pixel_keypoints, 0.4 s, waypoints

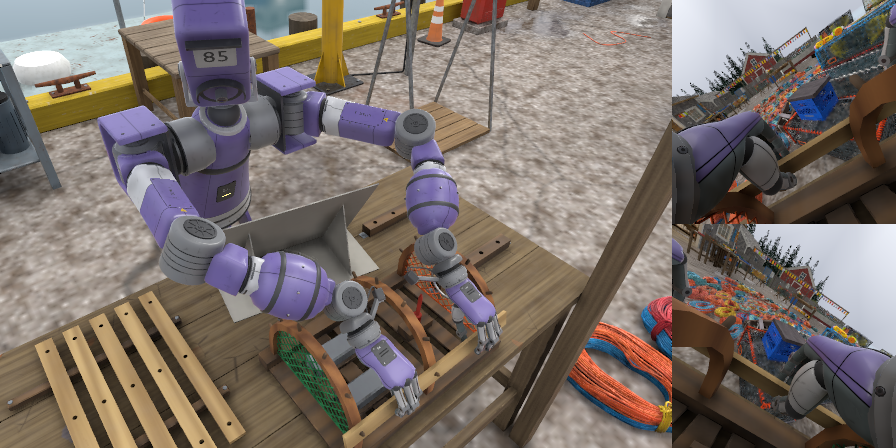R 127 333 935, 19 85 49, 62 29 -73, 22, tips 16 28 124, 22 64 125, 3 65 125, -12 63 121. L 292 255 1039, 13 89 44, -62 -27 74, 22, tips 14 -27 125, 20 -64 126, 4 -64 125, -13 -65 122. Base. Camera 962, 2 -77 -64

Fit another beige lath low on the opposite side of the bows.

R557687498556745500574765495t499501500i500501500m501501500r500502501 L634606498625667501644682496t501499500i501499500m500499500r500498500 B500500500
